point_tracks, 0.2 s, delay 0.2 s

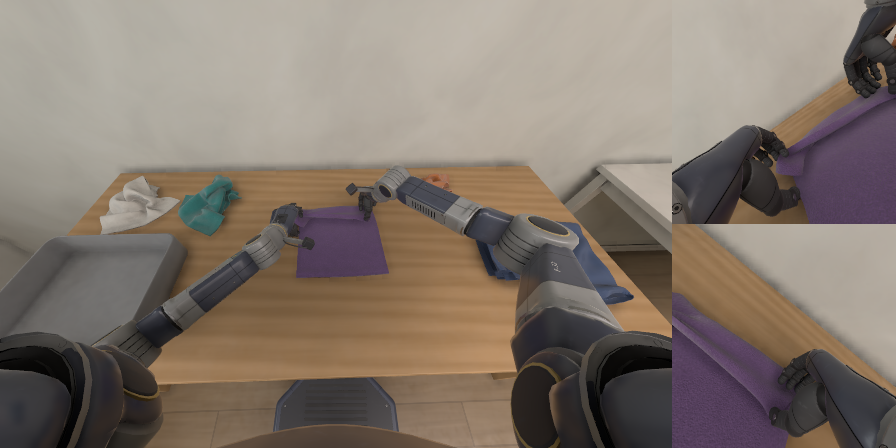R 100 -41 794, -8 70 71, -15 -72 68, 34, tips 15 22 124, 21 71 126, 3 71 126, -13 72 122, -28 74 109. L -127 -1 749, 12 22 97, -6 98 -21, 46, tips 15 -18 124, 21 -77 125, 4 -80 125, -13 -77 122, -27 -79 109. Base. Head 0 52. Camera 1427, 0 -62 -79
0: (369.7, 183.5, 0.708)
1: (365.1, 216.6, 0.775)
2: (361.6, 206.3, 0.812)
3: (0.015, 0.022, 0.124)
4: (0.021, 0.071, 0.126)
5: (0.003, 0.071, 0.126)
6: (-0.013, 0.072, 0.122)
7: (-0.028, 0.074, 0.109)
10: (284.9, 213.4, 0.632)
11: (296.1, 232.4, 0.742)
12: (298.0, 213.3, 0.756)
13: (0.015, -0.018, 0.124)
14: (0.021, -0.077, 0.125)
15: (0.004, -0.080, 0.125)
16: (-0.013, -0.077, 0.122)
17: (-0.027, -0.079, 0.109)
base: (0.000, 0.000, 0.000)
head: (-0.002, 0.902)

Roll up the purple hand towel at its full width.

0: (369.9, 183.9, 0.710)
1: (365.4, 217.1, 0.776)
2: (361.8, 206.7, 0.814)
3: (0.015, 0.022, 0.125)
4: (0.021, 0.072, 0.125)
5: (0.004, 0.072, 0.126)
7: (-0.027, 0.075, 0.109)
10: (275.4, 208.6, 0.624)
11: (288.1, 229.7, 0.731)
12: (290.3, 210.1, 0.747)
13: (0.015, -0.016, 0.124)
14: (0.020, -0.076, 0.125)
15: (0.004, -0.079, 0.125)
16: (-0.013, -0.078, 0.122)
17: (-0.027, -0.080, 0.109)
head: (0.000, 0.902)
